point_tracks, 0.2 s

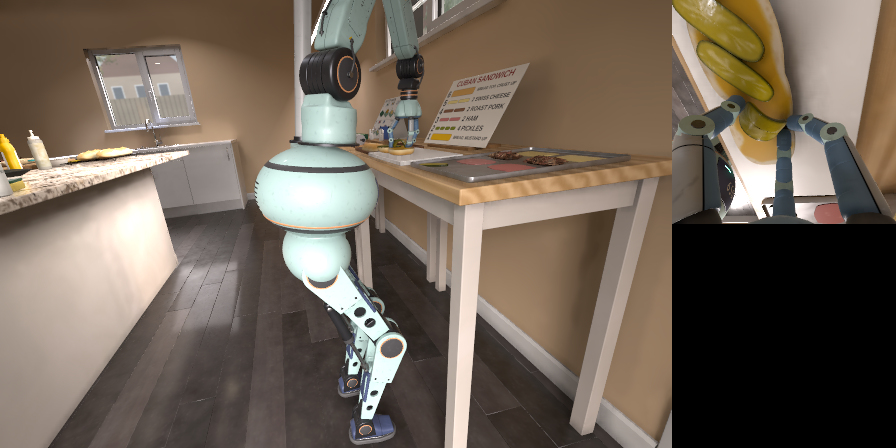R 261 -295 1104, 4 94 35, 89 13 -44, 39, tips 0 -58 150, 10 6 146, -10 6 147. Base. Camera 1028, -9 -94 -32
0: (407.3, 107.7, 1.062)
1: (398.1, 142.6, 1.117)
2: (413.9, 142.7, 1.091)
3: (0.000, -0.058, 0.150)
4: (0.010, 0.006, 0.146)
5: (-0.010, 0.006, 0.147)
base: (0.000, 0.000, 0.000)

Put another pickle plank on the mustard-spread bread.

0: (407.3, 107.8, 1.062)
1: (397.5, 142.7, 1.118)
2: (414.6, 142.8, 1.090)
3: (0.000, -0.069, 0.147)
4: (0.010, 0.006, 0.147)
5: (-0.010, 0.006, 0.146)
